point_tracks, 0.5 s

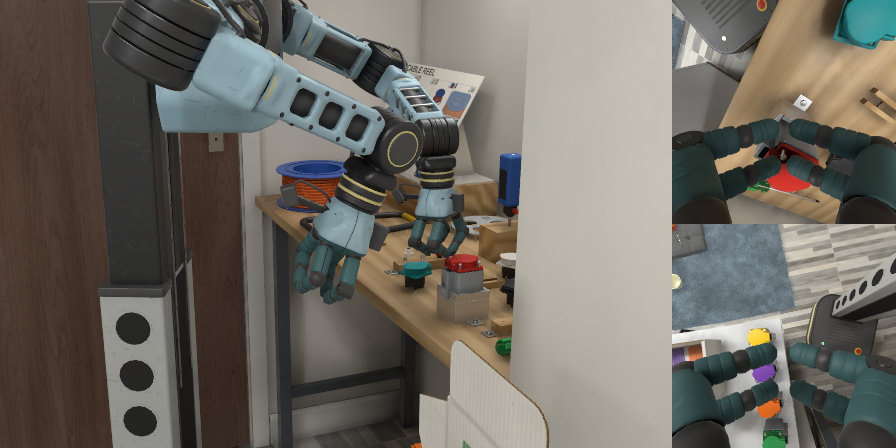R -34 95 1046, -43 89 17, -17 -27 95, 9, tips 19 -13 109, 19 12 109, -19 13 109, -19 -13 109. L 186 64 1505, 6 97 22, 60 -21 77, 6, tips 19 11 109, 19 -11 109, -19 -10 109, -19 10 109. Base. Camera 575, -1 -96 -28
0: (349.3, 213.3, 1.025)
1: (309.6, 303.3, 1.033)
2: (306.3, 295.1, 1.060)
3: (0.019, -0.013, 0.109)
4: (0.019, 0.012, 0.109)
5: (-0.019, 0.013, 0.109)
6: (-0.019, -0.013, 0.109)
10: (436.8, 192.8, 1.479)
11: (442.8, 256.9, 1.515)
12: (435.5, 260.4, 1.495)
13: (0.019, 0.011, 0.109)
14: (0.019, -0.011, 0.109)
15: (-0.019, -0.010, 0.109)
16: (-0.019, 0.010, 0.109)
base: (0.000, 0.000, 0.000)

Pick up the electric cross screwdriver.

0: (349.4, 213.4, 1.025)
1: (309.7, 303.3, 1.033)
2: (306.4, 295.2, 1.060)
4: (0.019, 0.013, 0.109)
10: (436.8, 185.2, 1.476)
11: (443.0, 249.6, 1.512)
12: (435.4, 253.1, 1.491)
14: (0.019, -0.012, 0.109)
15: (-0.019, -0.012, 0.109)
16: (-0.019, 0.012, 0.109)
